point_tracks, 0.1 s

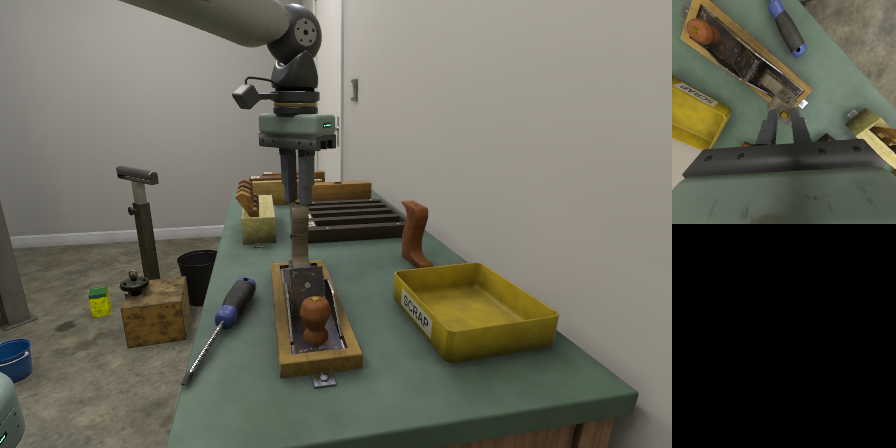R -58 -44 602, 0 95 30, -81 -17 55, 19. Camera 287, 0 -95 -30
0: (294.8, 113.5, 0.566)
1: (307.2, 196.2, 0.591)
2: (287.6, 192.9, 0.613)

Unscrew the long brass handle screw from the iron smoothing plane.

0: (294.7, 113.2, 0.566)
1: (307.1, 196.1, 0.591)
2: (287.5, 192.7, 0.613)
